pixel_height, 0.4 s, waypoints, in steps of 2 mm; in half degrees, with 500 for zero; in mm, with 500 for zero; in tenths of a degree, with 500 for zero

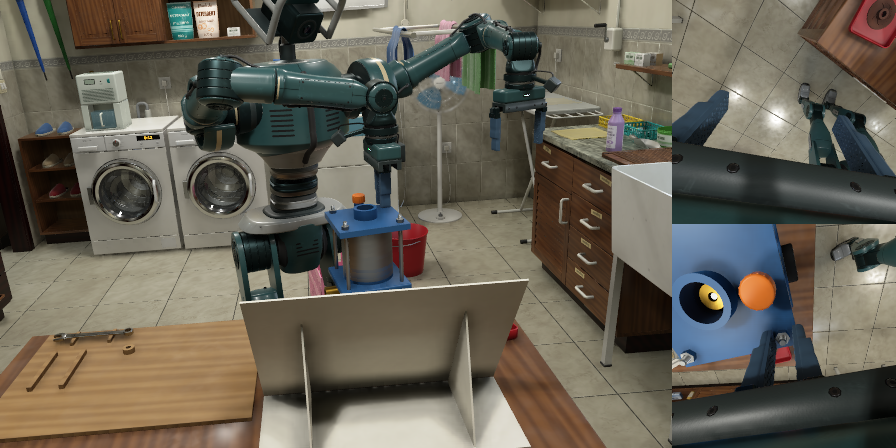R 74 359 1173, 0 100 0, -21 0 98, 19. L 397 295 1357, 0 100 0, -91 0 -41, 110. Base. Camera 1463, -2 33 95, 100 6 0

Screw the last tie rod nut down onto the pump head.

R382199552500396499500 L516140584 B500500500
